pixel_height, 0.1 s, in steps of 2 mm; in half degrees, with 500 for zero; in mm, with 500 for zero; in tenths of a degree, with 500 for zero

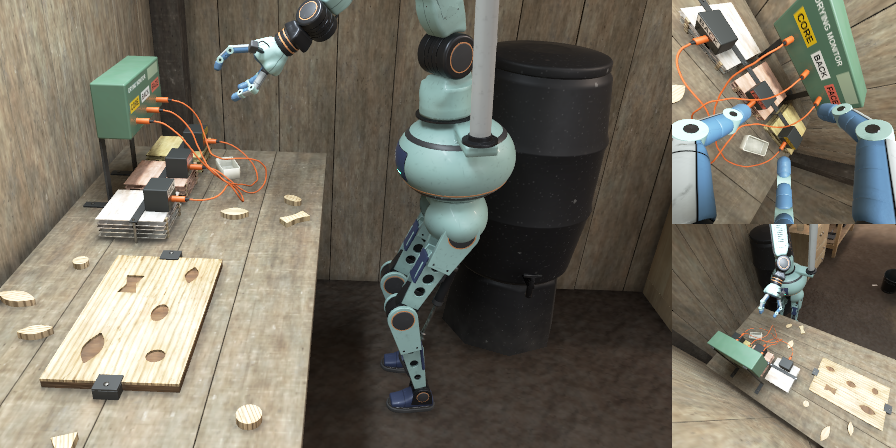R -234 414 1493, -79 61 3, -27 -40 87, 82, tips 0 -49 147, 43 25 147, -42 24 147. Base. Camera 1529, 2 47 88, 100 -3 0

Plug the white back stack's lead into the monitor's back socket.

R240081559500499499499t500500499i500500500m500500500 B500500500
